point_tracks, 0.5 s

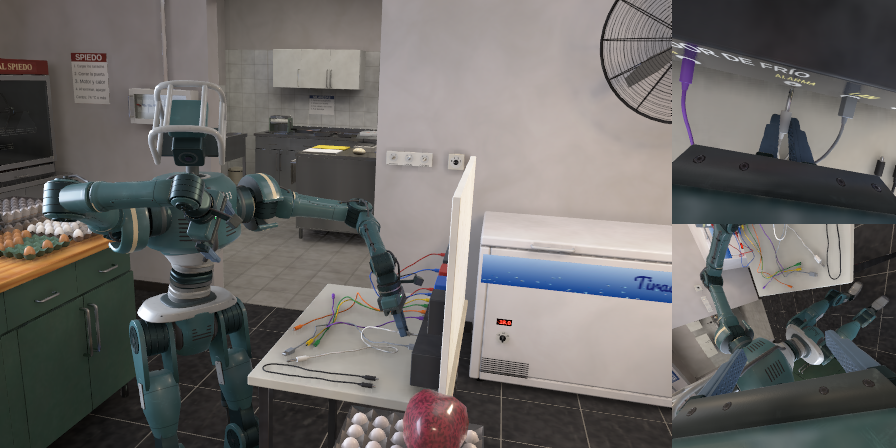R -264 24 1363, 16 42 89, -20 90 -39, 110. L 197 311 1710, 31 94 15, -27 24 -93, 13. Base. Camera 771, 2 -97 -24
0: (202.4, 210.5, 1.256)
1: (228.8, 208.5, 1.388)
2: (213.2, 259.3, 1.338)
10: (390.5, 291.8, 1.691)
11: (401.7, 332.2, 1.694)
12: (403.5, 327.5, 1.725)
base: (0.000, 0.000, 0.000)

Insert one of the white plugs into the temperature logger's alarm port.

10: (394.7, 292.9, 1.688)
11: (406.6, 332.2, 1.697)
12: (407.7, 329.3, 1.716)
